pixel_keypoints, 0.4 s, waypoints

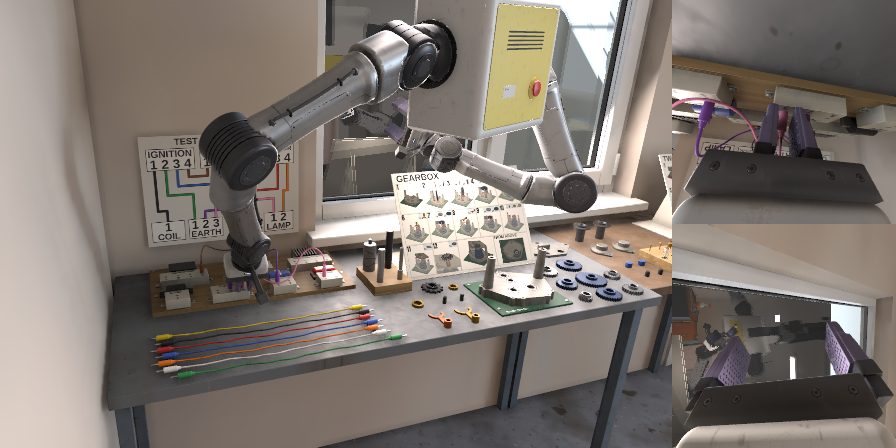R 159 -289 1436, -73 -63 26, 12 -49 -86, 94. L -226 143 1301, -20 60 77, -94 10 -32, 17. Base. Camera 1411, 3 -94 -35

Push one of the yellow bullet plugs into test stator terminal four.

R592378500 L393480461389543450405543443 B500500500
